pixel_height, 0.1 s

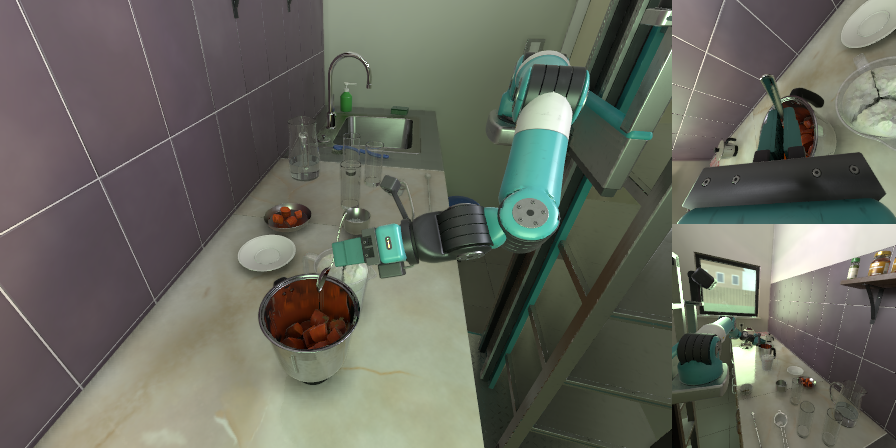R 8 343 413, -93 34 16, 35 61 71, 5. Camera 568, 0 57 82, 100 1 0

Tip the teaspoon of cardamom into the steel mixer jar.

R340254225511495502495
